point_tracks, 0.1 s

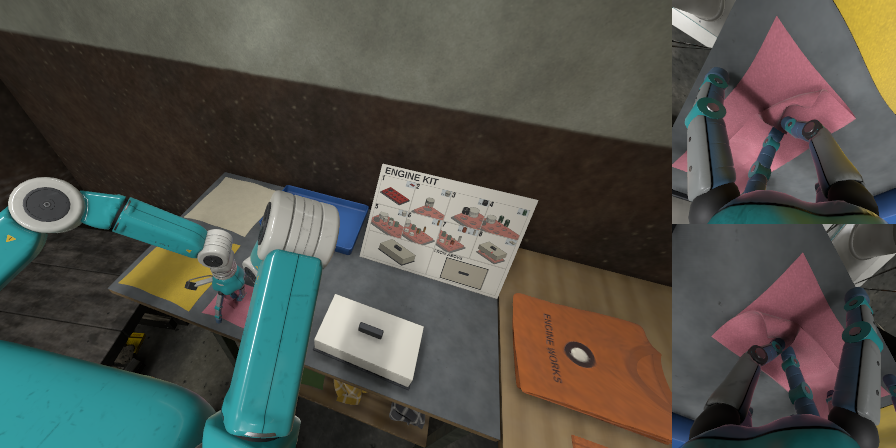R -164 236 820, -3 68 73, -96 -22 17, 0, tips 0 -8 126, 81 0 120, 0 4 127, -81 0 120. L -280 202 850, -3 68 73, -92 -30 24, 0, tips 0 5 124, 76 0 121, 0 -7 126, -81 0 120. Base. Camera 782, 3 -69 -72
0: (268.5, 286.7, 0.732)
1: (277.7, 311.3, 0.818)
2: (270.8, 309.3, 0.821)
3: (0.000, -0.008, 0.126)
4: (0.081, 0.000, 0.120)
5: (0.000, 0.004, 0.127)
6: (-0.081, 0.000, 0.120)
10: (224.8, 271.0, 0.762)
11: (232.0, 293.9, 0.853)
12: (238.0, 296.5, 0.848)
13: (0.000, 0.005, 0.124)
14: (0.076, 0.000, 0.121)
15: (0.000, -0.007, 0.126)
16: (-0.081, 0.000, 0.120)
base: (0.000, 0.000, 0.000)

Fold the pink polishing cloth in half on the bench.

0: (267.6, 286.3, 0.726)
1: (277.0, 311.1, 0.812)
2: (270.1, 309.1, 0.815)
3: (0.000, 0.011, 0.115)
4: (0.078, 0.000, 0.121)
5: (0.000, -0.020, 0.114)
6: (-0.084, 0.000, 0.118)
10: (223.8, 270.0, 0.757)
11: (231.2, 293.2, 0.847)
12: (237.3, 295.7, 0.842)
13: (0.000, -0.008, 0.116)
14: (0.076, 0.000, 0.122)
15: (0.000, 0.015, 0.111)
16: (-0.085, 0.000, 0.118)
